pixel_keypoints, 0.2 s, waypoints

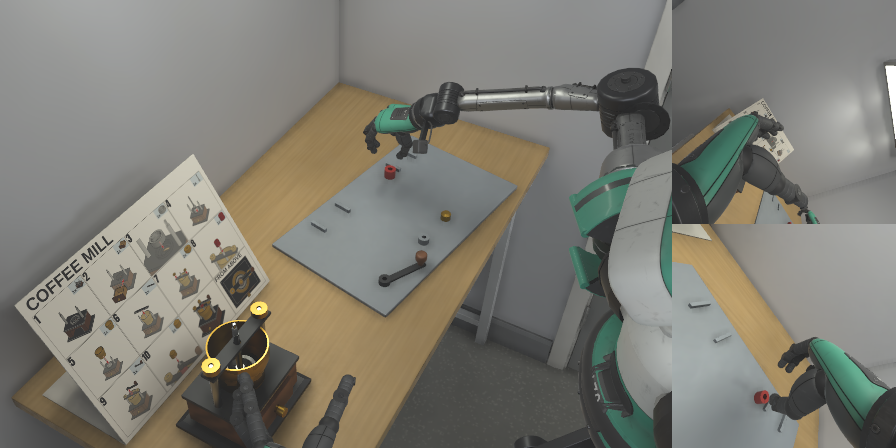R 112 -160 1594, -2 50 87, -92 -35 18, 41, tips 14 19 124, 24 75 125, 6 75 125, -10 40 66, -21 39 59. L -46 181 828, 6 -80 60, 99 -3 -13, 96, tips 15 12 123, 21 -106 124, 4 -106 125, -13 -107 122, -28 -104 102. Base. Camera 1096, 0 -73 -69

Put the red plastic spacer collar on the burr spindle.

R553347525566402522540391524t500500500i500500500m500500500r500500500l500500500 L448881500 B500500500
